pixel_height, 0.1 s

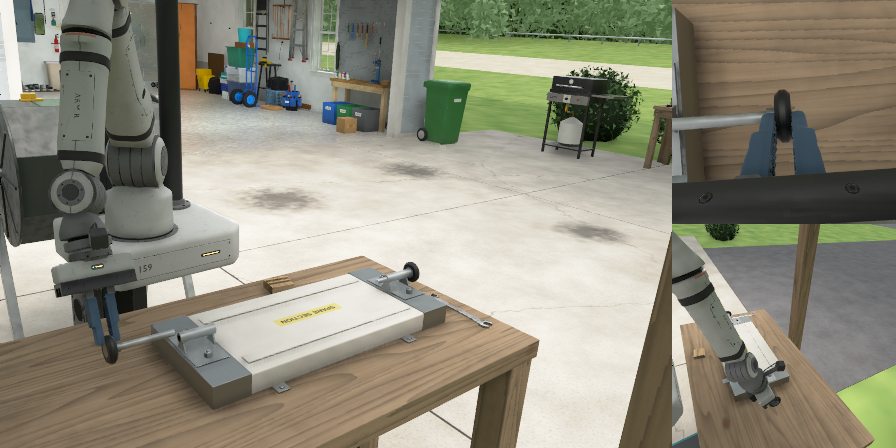R -329 462 809, 26 91 -33, -78 -1 -63, 12. Base. Camera 563, 2 31 95, 100 -6 0

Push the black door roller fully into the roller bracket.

R107340092500500500495 B500500500
